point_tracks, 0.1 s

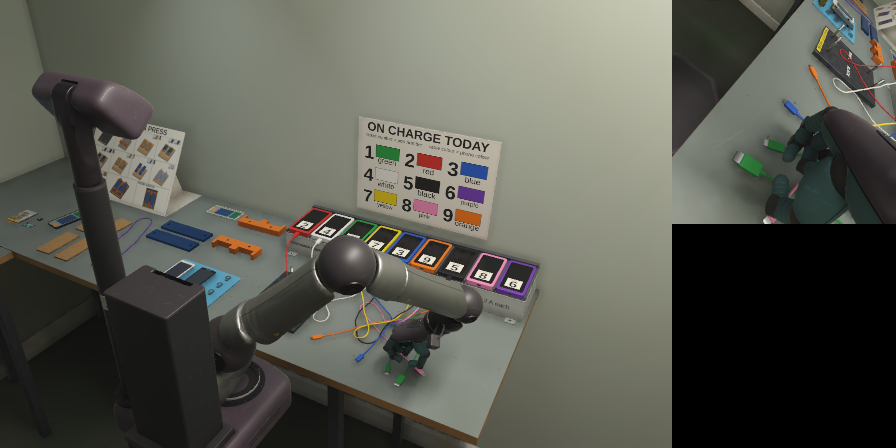R 161 326 1350, 0 87 49, -88 -24 42, 6, tips 18 32 106, 18 62 108, 6 44 74, -10 40 66, -21 39 60. Base. Camera 1802, 0 -87 -49
0: (407.6, 322.8, 1.291)
1: (409.5, 365.2, 1.345)
2: (399.1, 361.4, 1.356)
3: (0.018, 0.032, 0.106)
4: (0.018, 0.062, 0.108)
5: (0.006, 0.044, 0.074)
6: (-0.010, 0.040, 0.066)
7: (-0.021, 0.039, 0.060)
base: (0.000, 0.000, 0.000)

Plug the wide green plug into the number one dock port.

0: (406.3, 331.4, 1.302)
1: (408.1, 373.2, 1.355)
2: (397.9, 369.3, 1.366)
7: (-0.021, 0.039, 0.059)
